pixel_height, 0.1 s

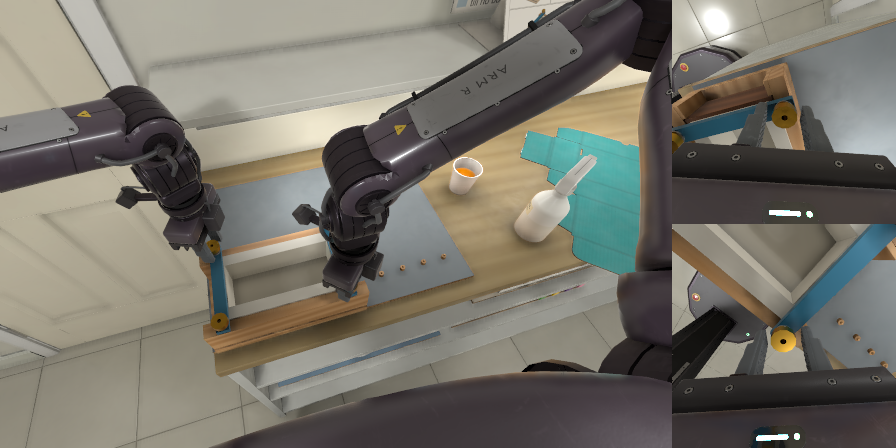R 26 531 254, 0 100 0, 45 0 89, 38. L -236 531 332, 1 100 -1, 9 0 100, 38. Base. Head -16 54. Camera 652, 0 81 59, 100 0 0

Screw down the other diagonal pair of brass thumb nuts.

R349283122500447501500 L211245122500448501500 B500500500
